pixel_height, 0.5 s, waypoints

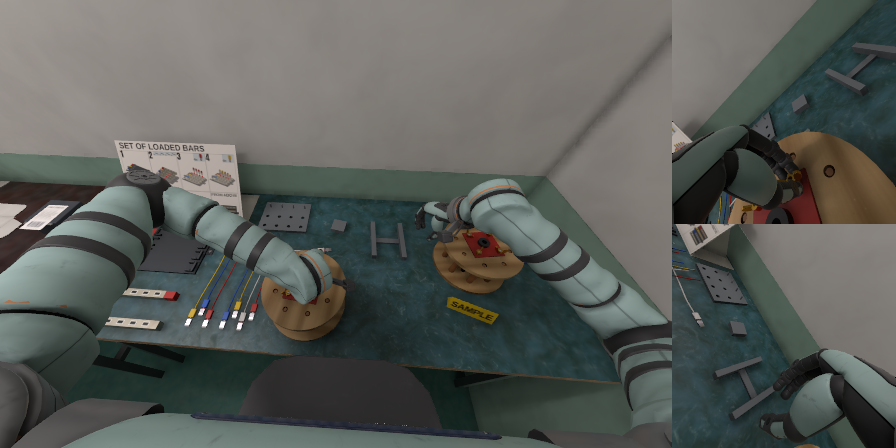R 222 438 348, 0 100 0, -29 0 96, 26, tips 13 20 104, 20 59 105, 6 58 105. L -47 530 281, 0 100 1, 9 1 -100, 6, tips 13 -30 104, 19 -47 105, 5 -49 105. Base. Head 3 49. Camera 660, 0 76 65, 100 0 0

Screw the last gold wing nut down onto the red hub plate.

R425230222500500500501t501500500i500500500m500500500 L317272131489506500494t500498500i500502500m500502500 B500500500
